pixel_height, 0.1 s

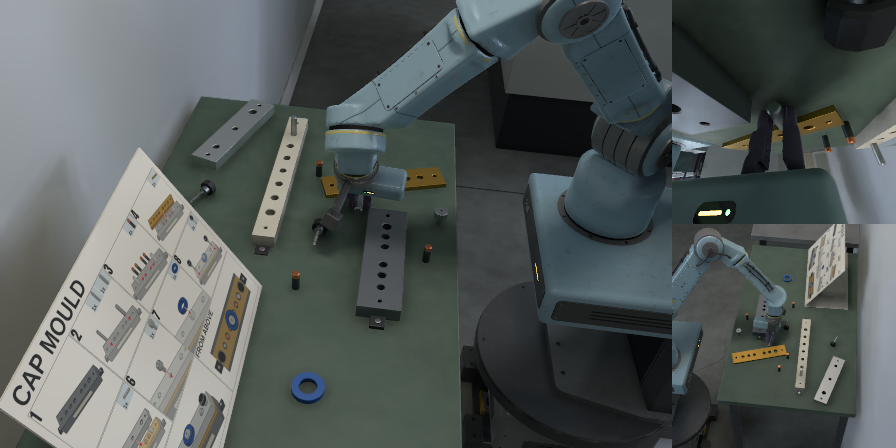R 69 708 867, 7 94 34, -98 0 20, 13. Camera 724, 3 66 75, 100 -5 0

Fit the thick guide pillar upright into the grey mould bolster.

R355198019500500500487
